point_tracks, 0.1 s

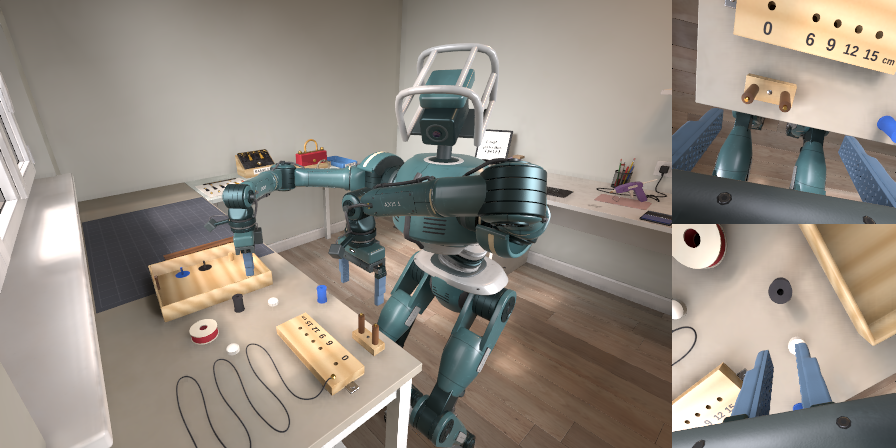R -237 122 923, 3 92 40, -21 -38 90, 22. L 59 149 790, 4 92 39, -61 -29 74, 110. Base. Camera 604, -3 -92 -39
0: (242.6, 227.6, 0.876)
1: (248.7, 271.4, 0.904)
2: (249.0, 263.6, 0.943)
10: (359.6, 240.7, 0.743)
11: (342.8, 275.3, 0.838)
12: (379.6, 299.2, 0.742)
base: (0.000, 0.000, 0.000)

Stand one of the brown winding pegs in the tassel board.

0: (242.6, 227.7, 0.876)
1: (248.7, 271.4, 0.904)
2: (249.1, 263.6, 0.943)
10: (360.1, 246.7, 0.749)
11: (348.2, 283.7, 0.829)
12: (373.1, 300.8, 0.762)
